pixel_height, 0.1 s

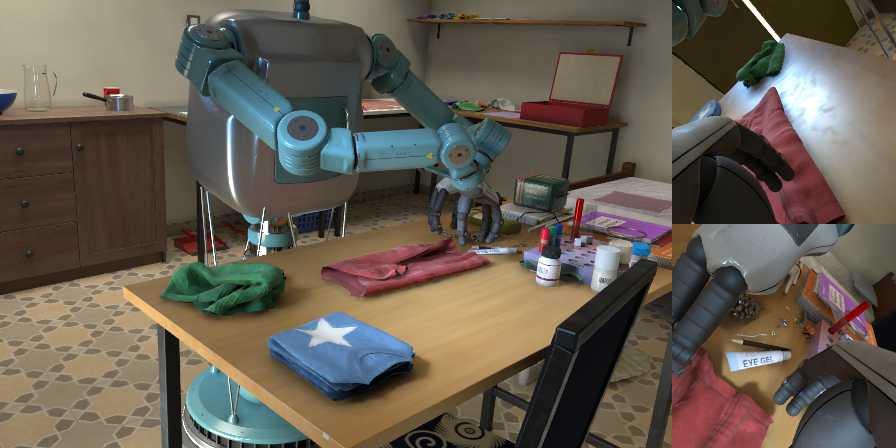R 301 377 1236, -2 100 -1, 82 2 58, 47, tips 15 16 124, 22 78 126, 4 78 125. L 257 380 1338, -5 100 -5, 74 7 67, 47, tips 15 -16 125, 21 -78 126, 4 -78 126. Base. Camera 440, 1 28 96, 100 -4 0

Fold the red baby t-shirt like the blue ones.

R477243049500497501499t500500500i500500500m501500500 L443230047500506501500t500500500i500501500m500500500
